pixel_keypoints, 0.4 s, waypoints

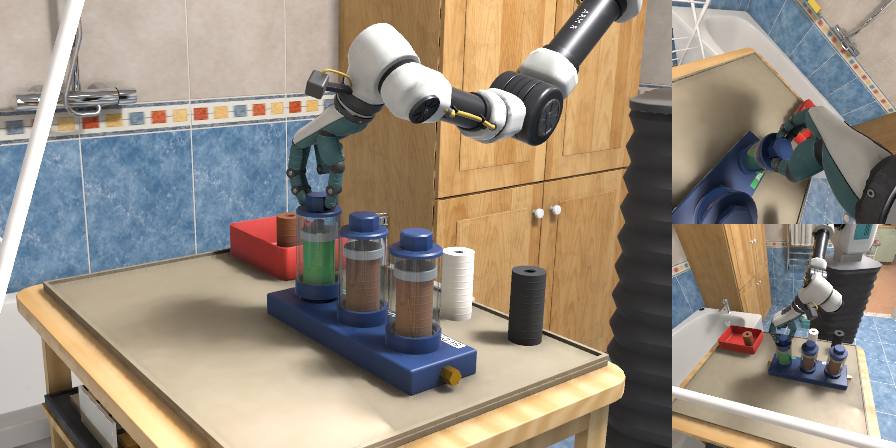R -25 -39 1133, 0 97 26, -72 -18 67, 29, tips 14 24 124, 24 68 125, 7 69 125, -10 42 56, -22 42 51. Base. Camera 1244, 0 -97 -25

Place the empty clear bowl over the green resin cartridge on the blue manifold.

R481334500492465495473454505t501498500i500502500m500502500r500499501l501498501 B500500500
